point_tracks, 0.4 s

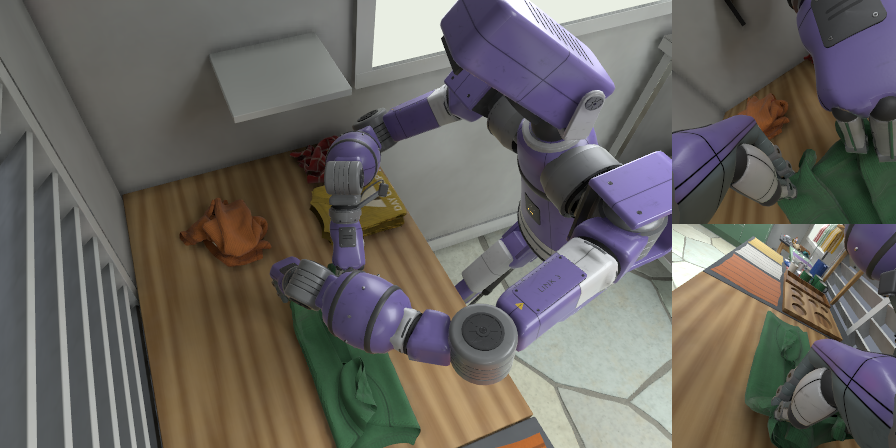R 36 111 1093, -1 62 78, 5 78 -62, 0, tips 12 40 124, 21 49 125, 4 52 126, -13 47 121. L -82 146 1064, 0 62 78, 49 68 -54, 1, tips 15 -37 125, 22 -52 126, 3 -53 126, -13 -47 122. Base. Camera 1823, 0 -62 -78
0: (353.6, 241.4, 0.999)
1: (351.3, 270.4, 1.099)
2: (352.0, 278.2, 1.087)
3: (0.012, 0.040, 0.124)
4: (0.021, 0.049, 0.125)
5: (0.004, 0.052, 0.126)
6: (-0.013, 0.047, 0.121)
10: (292.2, 260.5, 0.970)
11: (298.2, 296.4, 1.059)
12: (293.8, 289.0, 1.070)
13: (0.015, -0.037, 0.125)
14: (0.022, -0.052, 0.126)
15: (0.003, -0.053, 0.126)
16: (-0.013, -0.047, 0.122)
base: (0.000, 0.000, 0.000)

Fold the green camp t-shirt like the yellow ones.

0: (353.9, 241.5, 0.995)
1: (351.7, 270.6, 1.095)
2: (352.4, 278.6, 1.083)
3: (0.021, 0.085, 0.097)
4: (0.018, 0.023, 0.110)
5: (0.005, 0.036, 0.118)
10: (292.5, 260.8, 0.966)
11: (298.6, 296.7, 1.054)
12: (294.3, 289.5, 1.065)
13: (0.022, -0.085, 0.096)
14: (0.017, -0.022, 0.110)
15: (0.006, -0.037, 0.117)
